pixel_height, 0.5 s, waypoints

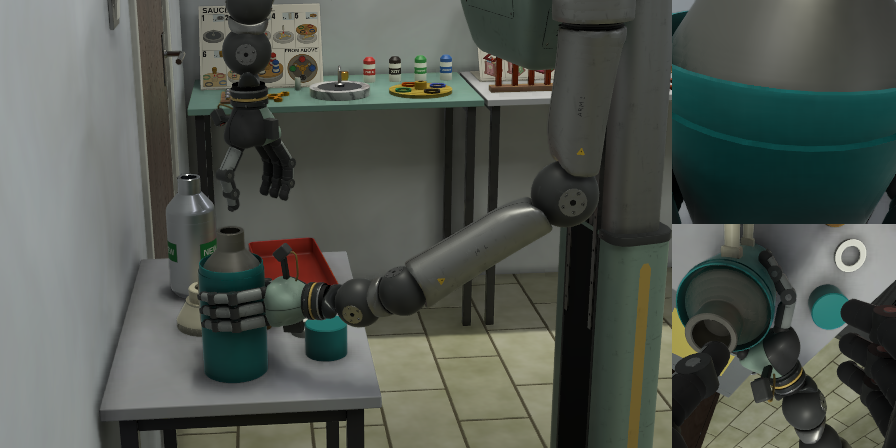R -141 513 1712, 1 100 0, 68 -1 74, 72, tips 0 -46 144, 23 44 146, 0 44 146, -23 44 146. L -191 675 1667, -93 9 35, 35 0 94, 92, tips 0 56 146, 23 -54 147, 0 -54 147, -23 -55 147. Base. Camera 801, -1 31 95, 100 2 0

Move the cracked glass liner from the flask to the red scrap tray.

R226199295500500501501t500500500i500500500m500500500r500500500 L224297125500500500485t500468498i500515500m500519500r500521500 B500500500
